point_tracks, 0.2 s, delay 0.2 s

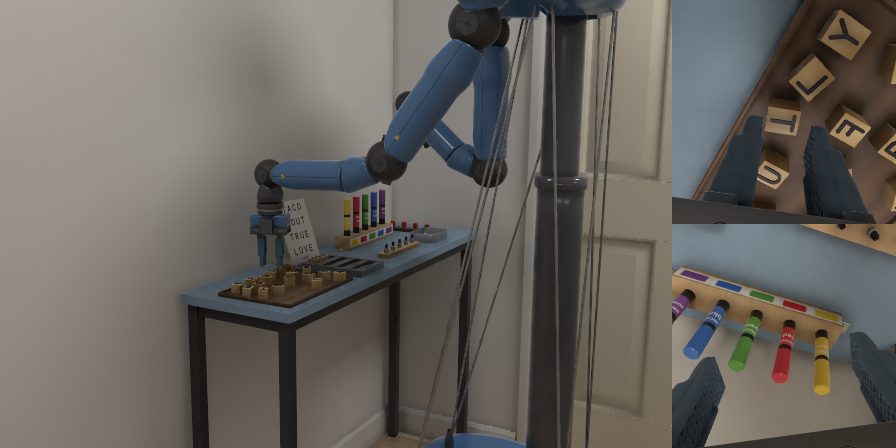R 155 -147 2442, -24 89 38, -11 36 -93, 94. L -165 95 2079, 1 98 19, 99 2 -17, 33. Base. Camera 531, 0 -98 -18
0: (397.7, 136.6, 2.397)
1: (387.7, 168.2, 2.495)
2: (385.9, 180.0, 2.389)
10: (269.2, 213.8, 2.056)
11: (280.4, 260.4, 2.074)
12: (260.3, 259.8, 2.083)
base: (0.000, 0.000, 0.000)

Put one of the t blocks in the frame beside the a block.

0: (397.7, 136.6, 2.397)
1: (387.8, 168.3, 2.495)
2: (386.0, 180.0, 2.390)
10: (269.2, 215.3, 2.056)
11: (280.0, 262.1, 2.073)
12: (259.8, 261.3, 2.082)
